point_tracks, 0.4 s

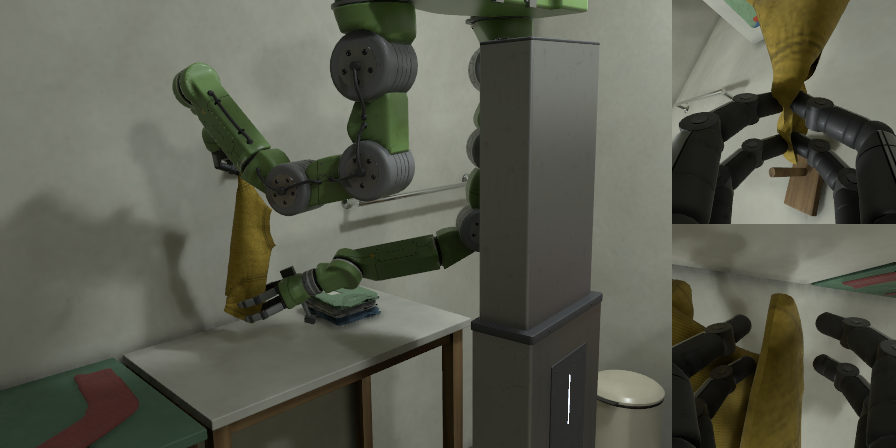R -199 194 1468, -89 37 26, -19 20 -96, 47, tips 18 -31 146, 18 31 147, -18 31 147, -18 -31 147. L -216 -136 1443, 25 56 79, -96 26 11, 0, tips 19 9 144, 18 -6 143, -18 -3 142, -18 9 146. Base. Camera 579, -4 -98 -20
0: (295.3, 287.9, 1.437)
1: (255.1, 301.0, 1.500)
2: (245.9, 310.2, 1.436)
3: (0.018, -0.031, 0.146)
4: (0.018, 0.031, 0.147)
5: (-0.018, 0.031, 0.147)
6: (-0.018, -0.031, 0.147)
10: (221.4, 129.4, 1.347)
11: (237.7, 165.5, 1.444)
12: (245.8, 163.2, 1.441)
13: (0.019, 0.009, 0.144)
14: (0.018, -0.006, 0.143)
15: (-0.018, -0.003, 0.142)
16: (-0.018, 0.009, 0.146)
base: (0.000, 0.000, 0.000)

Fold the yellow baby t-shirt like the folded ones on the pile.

0: (294.7, 287.8, 1.437)
1: (254.0, 301.6, 1.495)
2: (246.1, 309.3, 1.441)
3: (0.018, -0.026, 0.146)
4: (0.018, 0.026, 0.147)
5: (-0.018, 0.026, 0.147)
6: (-0.018, -0.026, 0.147)
10: (221.4, 129.4, 1.347)
11: (237.7, 165.5, 1.444)
12: (245.8, 163.1, 1.442)
13: (0.019, -0.017, 0.128)
14: (0.018, 0.027, 0.120)
15: (-0.018, 0.028, 0.120)
16: (-0.018, -0.029, 0.117)
